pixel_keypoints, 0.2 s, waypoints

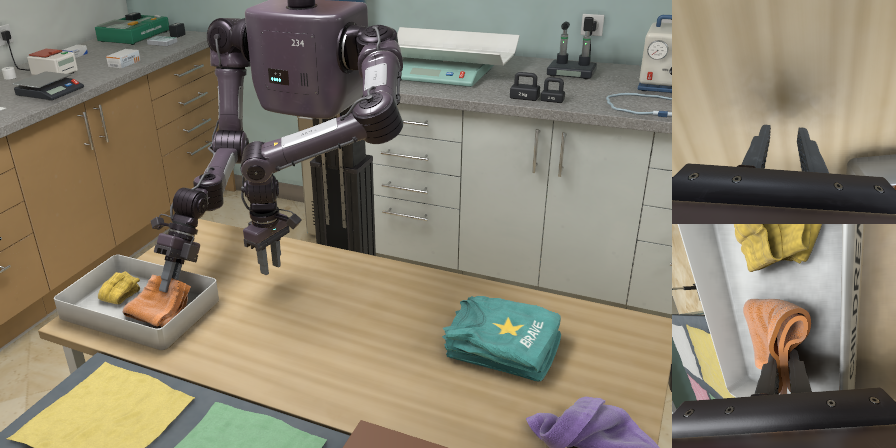R -401 151 1735, -25 97 -9, 41 18 89, 11. L -160 101 1780, 5 88 47, -62 40 -68, 32. Base. Camera 985, -5 -88 -47

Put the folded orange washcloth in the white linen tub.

R347519504329590502334592498 L429496500427567500441553500 B500500500
